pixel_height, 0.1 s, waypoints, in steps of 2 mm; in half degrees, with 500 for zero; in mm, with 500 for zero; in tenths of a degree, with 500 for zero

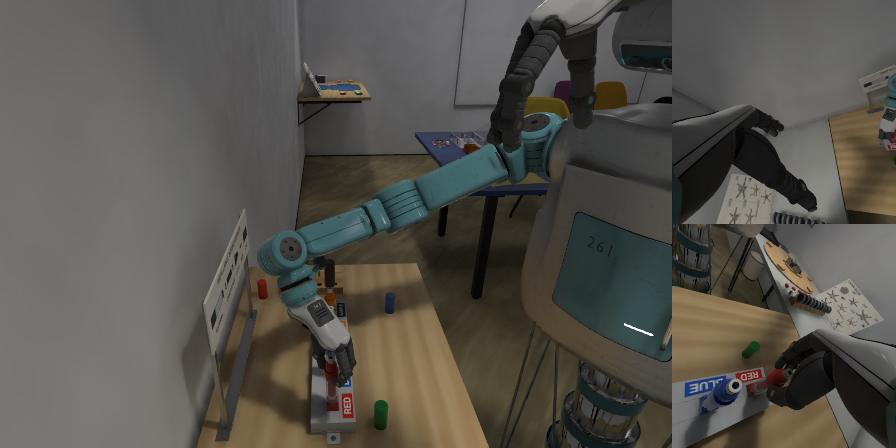R -12 545 557, 0 100 0, 68 0 -73, 27, tips 15 26 124, 24 68 125, 6 67 125. L 189 82 382, 0 100 0, 85 0 53, 96, tips 15 12 123, 21 -106 124, 4 -106 125. Base. Camera 1465, 0 43 90, 100 1 0

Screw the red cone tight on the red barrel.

R330369460500506500490t500504500i500494500m500494500 L545123691500500500500 B500500500
